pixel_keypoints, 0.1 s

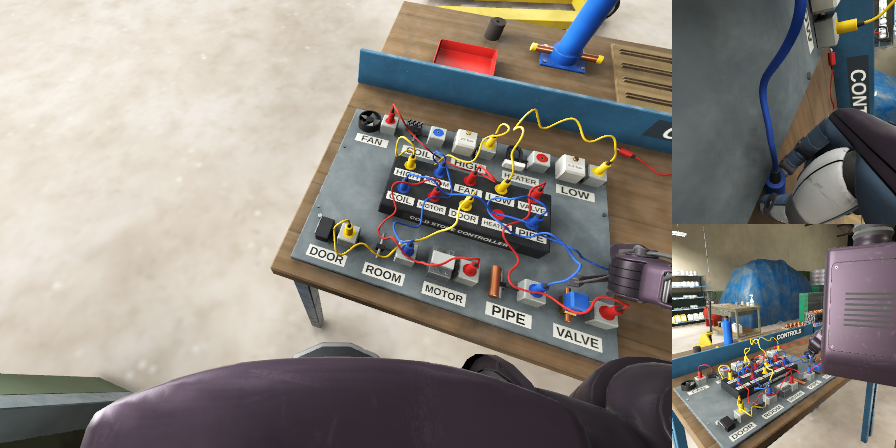R 578 104 620, 53 58 61, 39 -81 43, 5, tips 13 26 105, 13 51 106, 6 37 62, -8 34 56, -18 33 50. Base. Head 0 62. Camera 614, 0 -47 -88

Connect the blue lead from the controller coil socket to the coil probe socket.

R784527500782581502782568498t501513496i502487495m500500497r500500498l500500498 B500500500 E501500
